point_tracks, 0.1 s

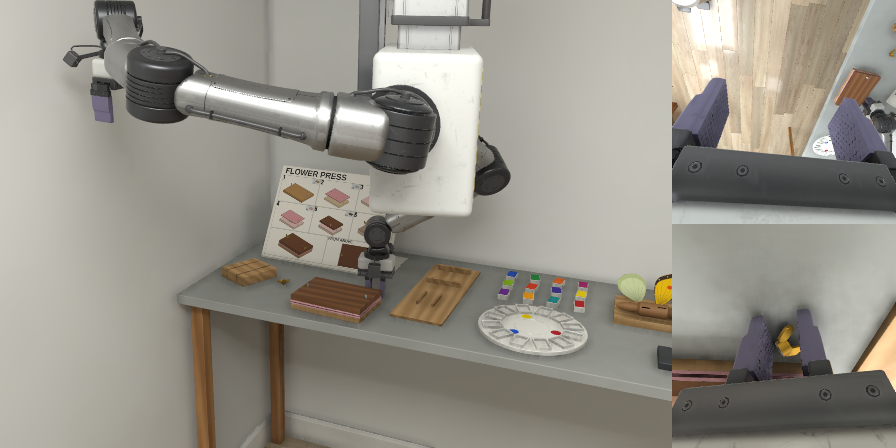R 109 185 1929, -1 95 30, 98 8 -20, 26. L -424 -225 1385, -4 93 37, 40 -32 86, 94. Base. Camera 774, 1 -95 -30
0: (376.0, 249.1, 1.893)
1: (366.5, 289.3, 1.933)
2: (382.9, 290.9, 1.924)
10: (116.7, 47.7, 1.341)
11: (139.4, 104.5, 1.434)
12: (101.4, 115.0, 1.336)
base: (0.000, 0.000, 0.000)

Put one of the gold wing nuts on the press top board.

0: (376.0, 249.1, 1.893)
1: (366.9, 289.3, 1.933)
2: (382.5, 290.8, 1.924)
10: (116.7, 47.8, 1.341)
11: (139.5, 104.6, 1.434)
12: (101.5, 115.1, 1.336)
